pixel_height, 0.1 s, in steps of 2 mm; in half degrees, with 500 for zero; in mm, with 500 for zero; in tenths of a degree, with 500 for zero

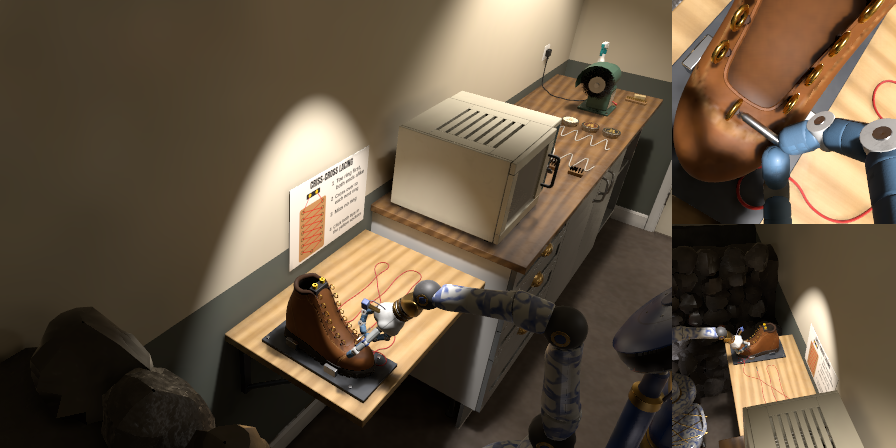R 129 1138 1201, -57 79 23, 45 7 89, 60, tips 0 -97 135, 8 0 131, -9 -1 132. Base. Camera 2038, 3 54 84, 100 -5 0

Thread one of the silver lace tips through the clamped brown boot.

R362334450500499499484t500500500i494500497m506500497 B500500500
